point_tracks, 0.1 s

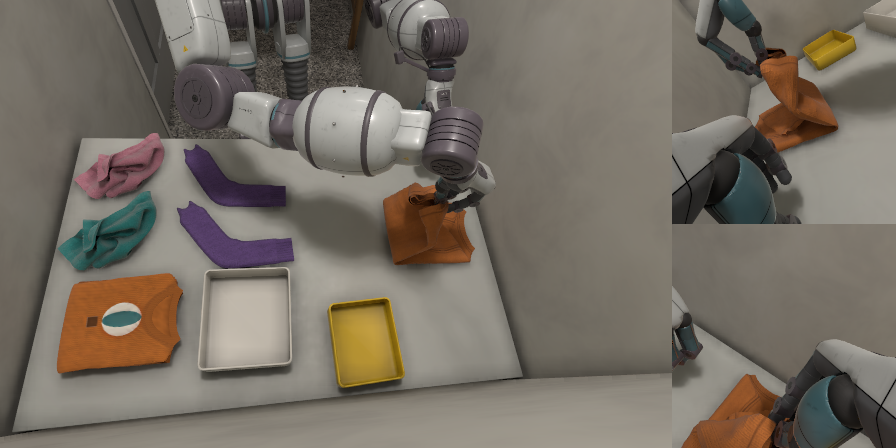R 240 -50 780, -22 42 88, 97 0 24, 0, tips 21 46 153, 33 60 154, 6 63 154. L 224 -215 951, -13 41 90, -28 -89 37, 38, tips 21 -29 154, 30 -87 155, 6 -87 154. Base. Camera 822, 13 -41 -90
0: (476.3, 169.5, 0.674)
1: (441.1, 199.8, 0.778)
2: (449.4, 199.9, 0.783)
3: (0.021, 0.046, 0.153)
4: (0.033, 0.060, 0.154)
5: (0.006, 0.063, 0.154)
10: (436.9, 110.6, 0.843)
11: (415.4, 133.4, 0.962)
12: (423.4, 151.0, 0.941)
13: (0.021, -0.029, 0.154)
14: (0.030, -0.087, 0.155)
15: (0.006, -0.087, 0.154)
base: (0.000, 0.000, 0.000)

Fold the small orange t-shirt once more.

0: (481.3, 173.2, 0.690)
1: (445.9, 202.4, 0.793)
2: (454.0, 202.6, 0.798)
3: (0.024, 0.073, 0.142)
4: (0.028, 0.043, 0.147)
5: (0.007, 0.056, 0.150)
10: (436.9, 110.6, 0.843)
11: (415.4, 133.4, 0.962)
12: (423.4, 150.9, 0.941)
13: (0.021, -0.028, 0.153)
14: (0.030, -0.087, 0.154)
15: (0.006, -0.088, 0.154)
